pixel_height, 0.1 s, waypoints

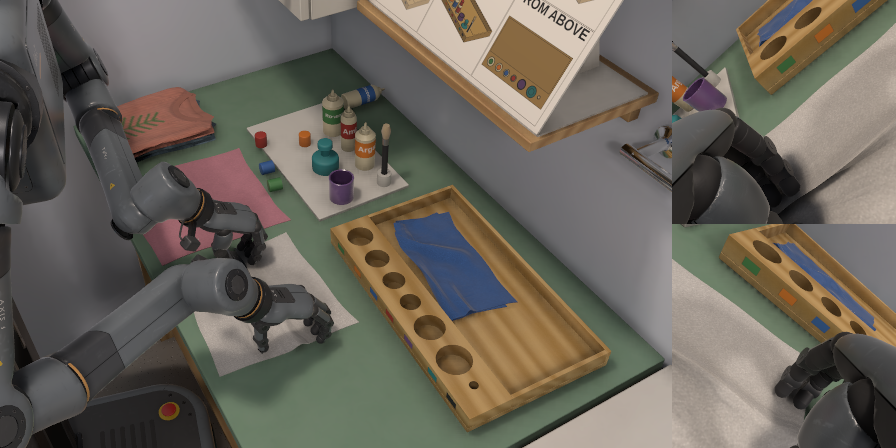R -82 975 771, 1 100 2, 87 -2 48, 69, tips 16 0 123, 27 85 124, 6 87 125, -16 86 121. L -173 975 936, 0 100 2, -88 1 -47, 22, tips 17 -24 123, 25 -61 124, 6 -64 124, -13 -57 121. Camera 991, -1 69 72, 100 1 0

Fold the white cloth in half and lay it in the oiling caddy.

R289333013500500500497t500506500i500499500m500500500r501497500 L242258016500500500501t500500500i500500500m500498500r500500500
